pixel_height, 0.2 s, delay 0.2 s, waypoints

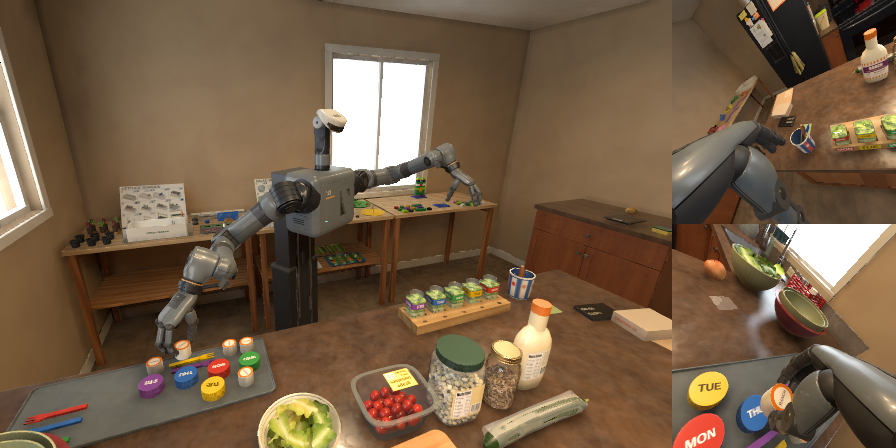R -400 577 709, 0 100 0, -50 0 -87, 33, tips 16 22 124, 26 72 124, 6 71 124, -13 41 58. L 546 343 1354, 0 100 -1, -81 1 58, 96, tips 17 13 122, 29 -106 123, 6 -107 125, -18 -107 121. Base. Camera 701, 0 32 95, 100 -1 0

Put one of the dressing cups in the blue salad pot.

R229338143501447499486t501510499i500494499m500496499r500500500 L461200359501500500500 B500500500
